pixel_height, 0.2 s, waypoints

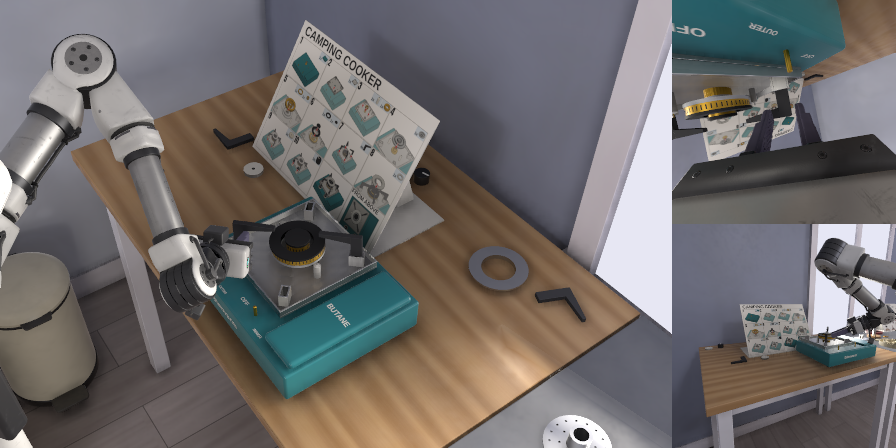R -182 951 948, 16 45 88, -98 0 18, 31. Base. Camera 1089, 0 70 72, 100 1 0

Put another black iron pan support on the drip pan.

R230224159482501504500 B500500500
